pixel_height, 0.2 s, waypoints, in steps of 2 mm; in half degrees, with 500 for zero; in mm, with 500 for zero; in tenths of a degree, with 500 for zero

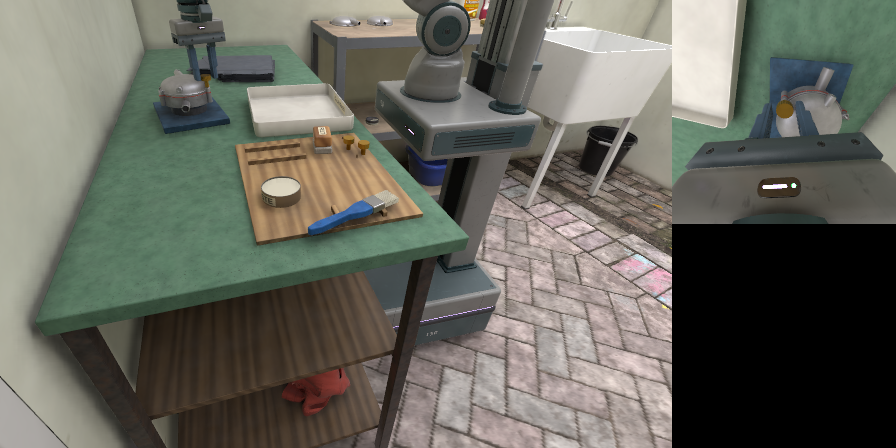R -317 260 954, 0 100 0, -79 0 -61, 33. Base. Camera 1195, 2 60 80, 100 -3 0

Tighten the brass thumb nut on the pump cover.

R205073467500402499467
